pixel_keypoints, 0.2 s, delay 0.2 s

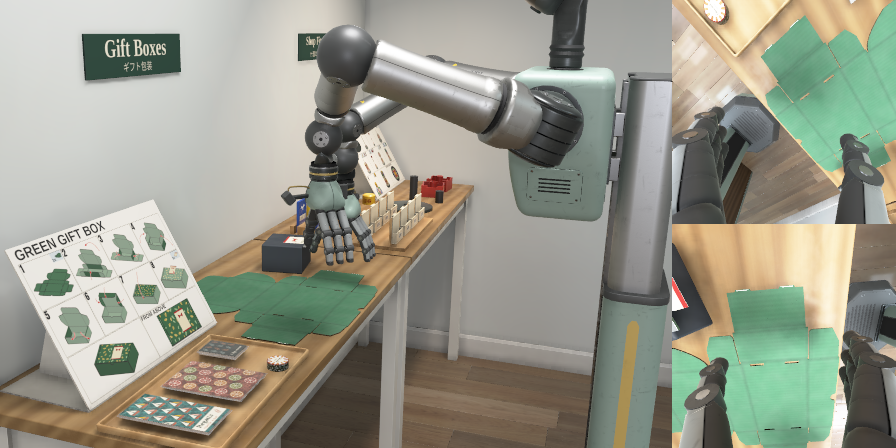R 14 65 1882, -1 97 25, 94 9 -32, 126, tips 0 -75 145, 23 74 147, 0 74 147, -23 74 147. L -26 50 1580, -1 97 24, -46 -22 86, 126, tips 0 76 145, 23 -74 147, 0 -74 147, -23 -74 147. Base. Camera 1408, 2 -97 -25

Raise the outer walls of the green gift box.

R505490505478554505531564505 L465512507440584494492605519 B500500500
